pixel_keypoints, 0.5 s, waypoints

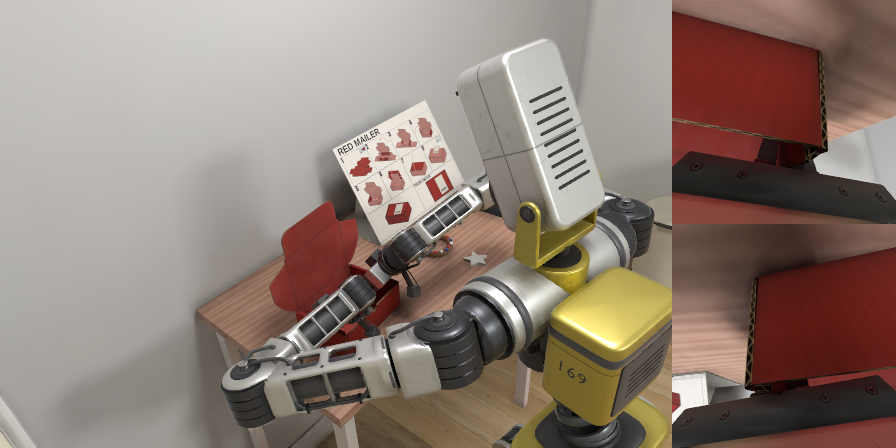R 79 149 1288, -37 49 79, -59 53 -60, 11. L -44 240 1161, -40 50 77, -62 48 -63, 15. Base. Camera 843, -12 -84 -53

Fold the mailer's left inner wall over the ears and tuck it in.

R553569506534592506529601510 L500630501475665503483654499 B500500500
